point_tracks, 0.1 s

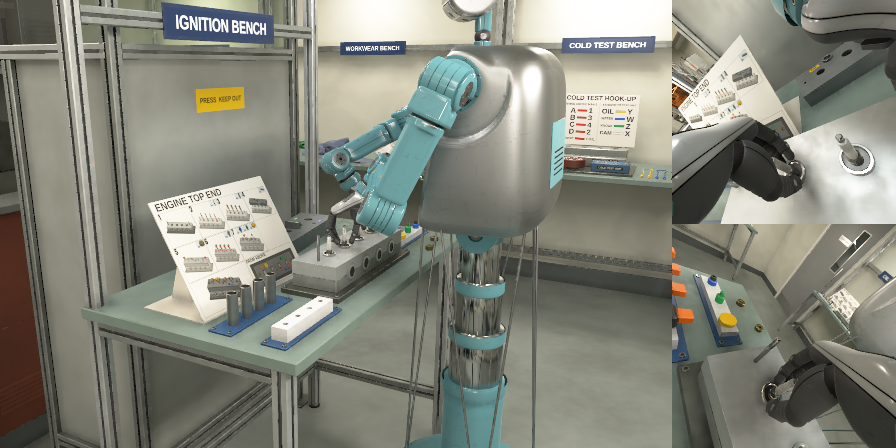R 103 5 1844, 0 97 25, 100 0 0, 23, tips 16 28 124, 24 65 125, 6 66 125. L 23 41 1703, 0 97 25, 100 1 -5, 22, tips 15 -28 125, 24 -65 125, 6 -65 126. Base. Camera 572, 0 -97 -25
0: (370.0, 185.0, 1.814)
1: (362.3, 224.7, 1.844)
2: (376.6, 224.7, 1.844)
3: (0.016, 0.028, 0.124)
4: (0.024, 0.065, 0.125)
5: (0.006, 0.066, 0.125)
10: (343.6, 195.2, 1.673)
11: (351.2, 238.1, 1.702)
12: (335.9, 237.9, 1.704)
13: (0.015, -0.028, 0.125)
14: (0.024, -0.065, 0.125)
15: (0.006, -0.065, 0.126)
base: (0.000, 0.000, 0.000)

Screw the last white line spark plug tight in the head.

0: (370.0, 185.0, 1.814)
1: (363.5, 224.7, 1.844)
2: (375.6, 224.7, 1.844)
3: (0.016, 0.031, 0.124)
4: (0.024, 0.061, 0.125)
5: (0.006, 0.062, 0.125)
10: (343.6, 195.2, 1.673)
11: (349.6, 238.0, 1.702)
12: (337.6, 237.9, 1.704)
13: (0.015, -0.033, 0.125)
14: (0.023, -0.060, 0.125)
15: (0.006, -0.060, 0.126)
